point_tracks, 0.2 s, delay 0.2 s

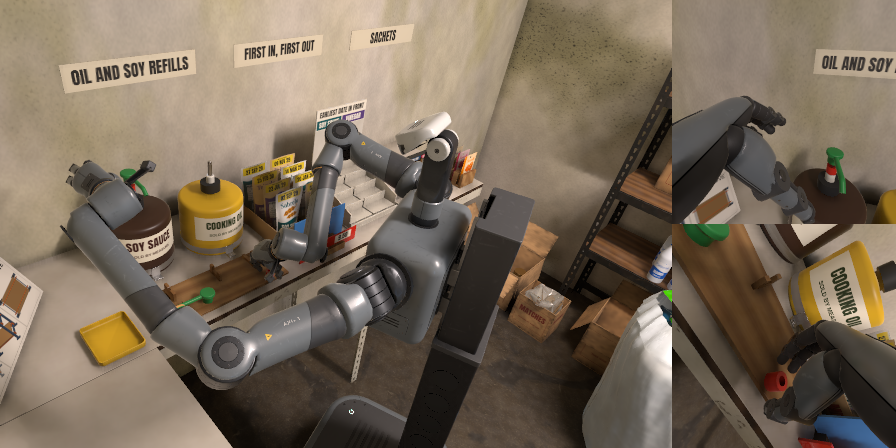R -190 132 1396, 11 59 80, -82 -41 41, 47, tips 17 14 124, 26 78 125, 6 77 125, -13 40 67. L -497 -89 1069, -10 9 99, 85 52 4, 96, tips 17 13 122, 29 -106 123, 6 -107 125, -18 -107 121. Base. Camera 957, 11 -81 -57
0: (259.0, 246.2, 1.299)
1: (277.7, 274.4, 1.382)
2: (259.9, 263.9, 1.409)
3: (0.017, 0.014, 0.124)
4: (0.026, 0.078, 0.125)
5: (0.006, 0.077, 0.125)
6: (-0.013, 0.040, 0.067)
10: (87.2, 171.8, 0.950)
11: (132.1, 196.1, 1.072)
12: (86.2, 168.5, 1.067)
13: (0.017, 0.013, 0.122)
14: (0.029, -0.106, 0.123)
15: (0.006, -0.107, 0.125)
16: (-0.018, -0.107, 0.121)
base: (0.000, 0.000, 0.000)

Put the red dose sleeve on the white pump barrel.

0: (258.7, 247.9, 1.302)
1: (275.7, 274.8, 1.388)
2: (261.7, 266.6, 1.409)
3: (0.017, 0.020, 0.124)
4: (0.025, 0.071, 0.125)
5: (0.006, 0.067, 0.125)
